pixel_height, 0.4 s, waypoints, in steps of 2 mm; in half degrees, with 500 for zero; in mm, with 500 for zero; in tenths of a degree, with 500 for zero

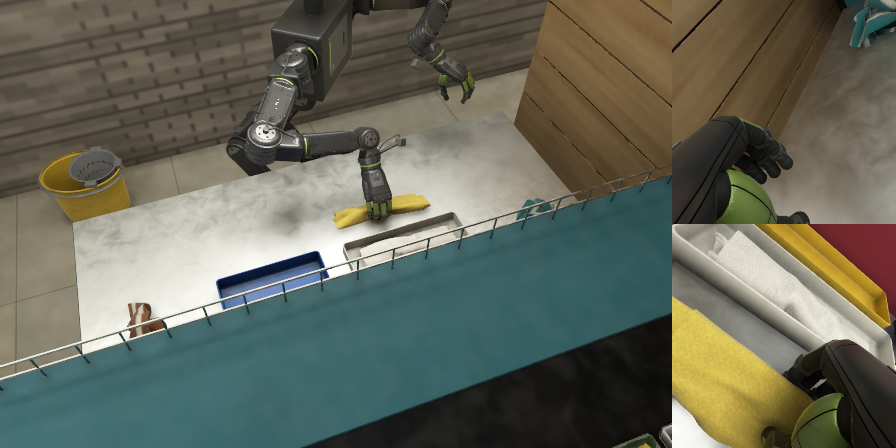R 107 1288 1125, 2 100 3, 29 3 -96, 27, tips 16 27 124, 21 69 125, 4 69 125, -13 67 122, -28 68 109. L 355 1162 1481, 16 98 -7, -90 17 41, 41, tips 15 -19 124, 21 -75 125, 4 -75 125, -12 -75 121, -27 -77 110. Base. Camera 2164, -2 77 64, 100 2 0

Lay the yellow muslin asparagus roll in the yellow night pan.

R380208437500500500482t500510498i500494499m500497500r501496499l500496500 L454097501500500500501t500500500i500501500m500501500r500500500l500500500 B500500500
